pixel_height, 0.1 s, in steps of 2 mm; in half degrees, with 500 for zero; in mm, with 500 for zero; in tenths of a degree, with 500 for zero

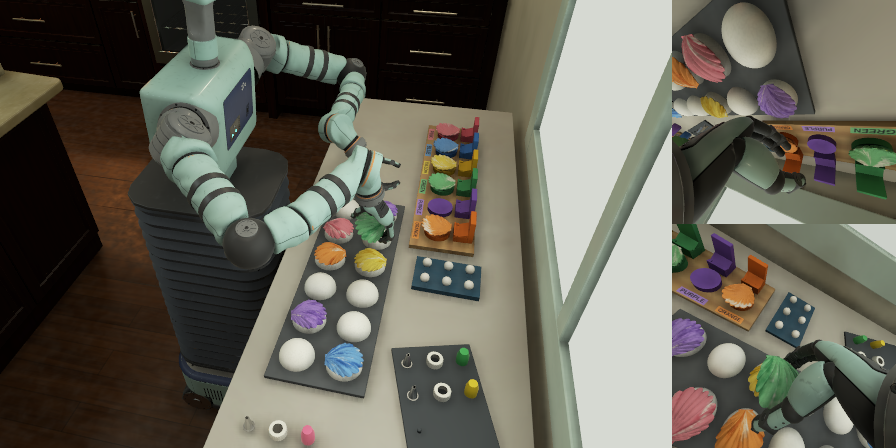R 73 807 910, -35 86 37, 80 48 -35, 71, tips 13 -4 104, 18 80 105, 3 79 105. L 154 827 1144, 98 20 7, 10 -72 68, 34, tips 12 -16 105, 18 -62 105, 4 -63 105. Base. Camera 1811, 0 66 75, 100 1 0

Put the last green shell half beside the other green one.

R372206509515495513484t500505501i500496501m500499500 L386174496483501477501t500500500m500500500 B500500500
